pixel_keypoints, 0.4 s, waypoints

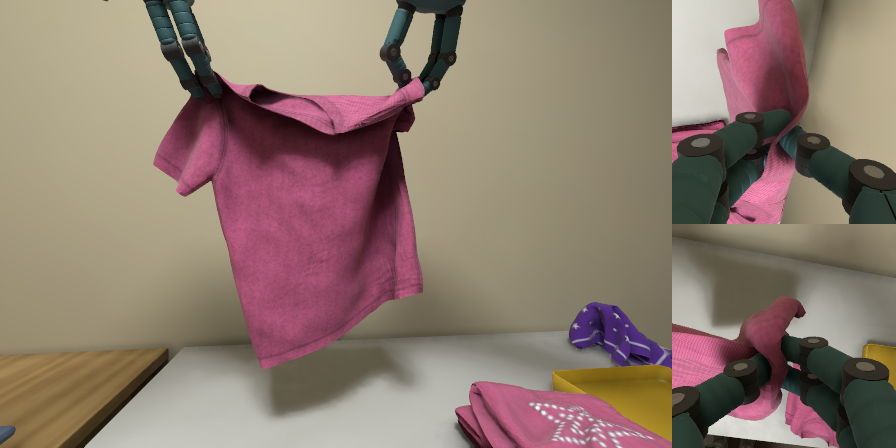R 110 -188 390, -5 87 49, 95 -11 29, 0, tips 0 -12 143, 12 0 145, -12 0 146. L -169 -179 363, 21 87 46, -15 -43 89, 0, tips 0 5 145, 12 -3 147, -12 -3 147. Base. Head -6 0. Camera 309, 0 -100 0

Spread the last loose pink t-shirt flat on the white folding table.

R602135499575295507589296494t500524487i500481488m500479487 L324127499t500470480i500525486m500525485
